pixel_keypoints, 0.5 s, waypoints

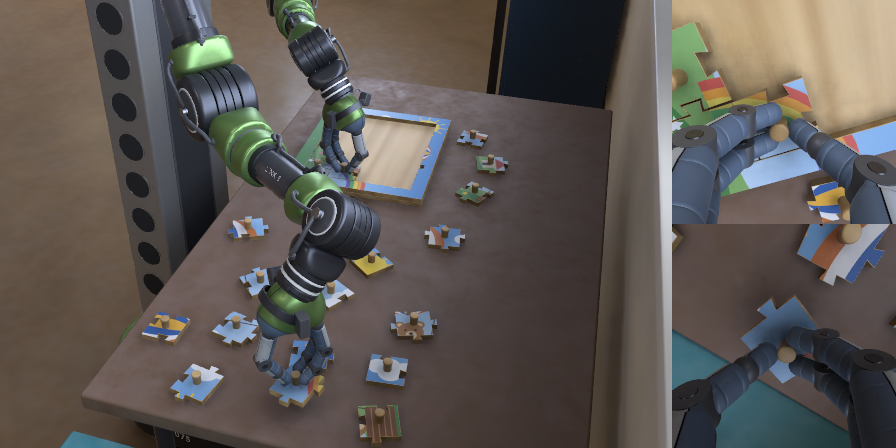R -57 202 1081, 0 82 57, 91 -25 35, 6, tips 0 -13 146, 12 10 147, -12 10 147. L 19 -119 1583, 3 80 60, 76 37 -53, 5, tips 0 11 146, 12 -10 147, -12 -11 147. Base. Camera 852, 0 -82 -58

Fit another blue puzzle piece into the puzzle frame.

R525541561530651548545649537t500501500i500499500m500499500 L511314491519399490505390494t500507500i500493500m500493500 B500500500
